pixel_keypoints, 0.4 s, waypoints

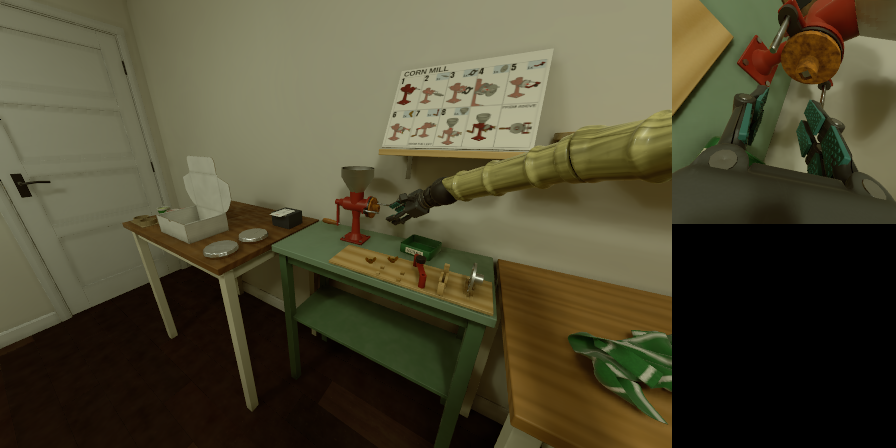R 234 -40 886, -44 26 86, 32 -84 43, 50. Camera 1284, 0 -93 -36

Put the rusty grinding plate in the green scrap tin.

R576473526551490530555469520
